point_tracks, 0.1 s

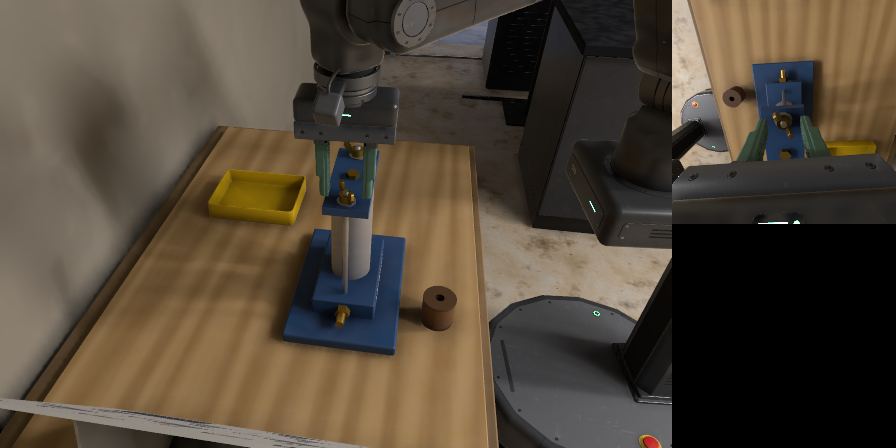R 12 -47 638, 0 78 63, -99 -8 10, 40. Base. Camera 1408, 0 -78 -62
0: (345.8, 92.2, 0.563)
1: (369.7, 186.1, 0.635)
2: (320.5, 182.6, 0.642)
base: (0.000, 0.000, 0.000)

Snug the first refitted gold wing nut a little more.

0: (346.6, 71.9, 0.550)
1: (370.9, 170.0, 0.622)
2: (320.6, 166.9, 0.628)
